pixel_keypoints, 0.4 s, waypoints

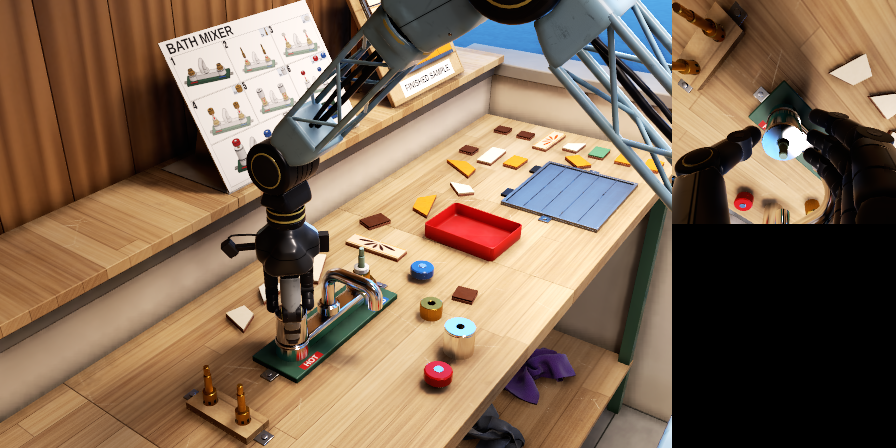R -74 149 1225, 1 87 49, -10 -48 87, 61, tips 0 -43 176, 30 41 178, 0 41 178, -30 40 178. Camera 820, -2 -87 -49

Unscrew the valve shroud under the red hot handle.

R451541500439648509471617492t500500500i500500500m500500500r500500500
